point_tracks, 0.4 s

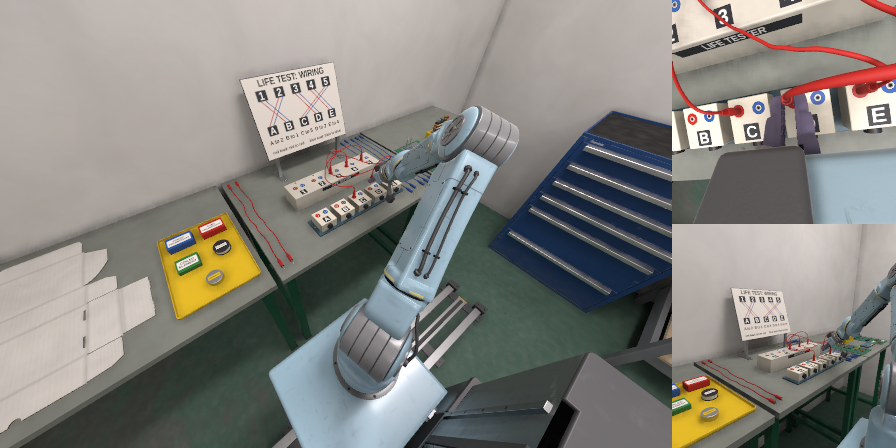R 144 -176 898, -43 5 90, 81 -43 41, 11. Base. Camera 1498, 0 -67 -74
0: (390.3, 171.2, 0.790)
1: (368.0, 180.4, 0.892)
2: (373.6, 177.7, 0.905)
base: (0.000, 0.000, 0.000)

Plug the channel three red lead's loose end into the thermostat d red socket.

0: (390.4, 172.6, 0.794)
1: (369.0, 181.0, 0.898)
2: (372.7, 179.2, 0.906)
